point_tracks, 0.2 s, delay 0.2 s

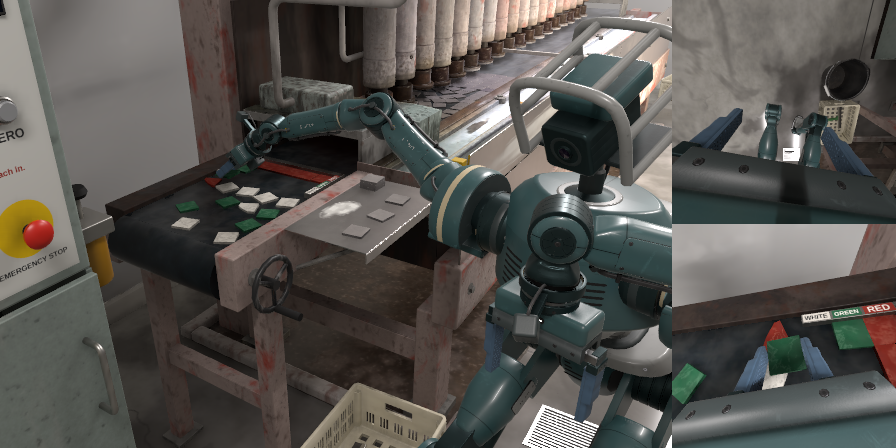R -291 -147 1646, -66 42 62, 47 -40 78, 46. L 240 192 735, 2 90 44, -68 -31 66, 110. Base. Camera 1433, -2 -90 -44
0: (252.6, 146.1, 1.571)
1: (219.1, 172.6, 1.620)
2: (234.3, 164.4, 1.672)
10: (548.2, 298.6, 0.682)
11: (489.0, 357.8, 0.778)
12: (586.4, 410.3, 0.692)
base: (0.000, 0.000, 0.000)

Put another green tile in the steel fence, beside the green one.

0: (278.6, 141.8, 1.604)
1: (246.5, 166.9, 1.660)
2: (260.6, 159.8, 1.706)
10: (548.2, 298.7, 0.682)
11: (489.0, 357.9, 0.778)
12: (586.5, 410.3, 0.692)
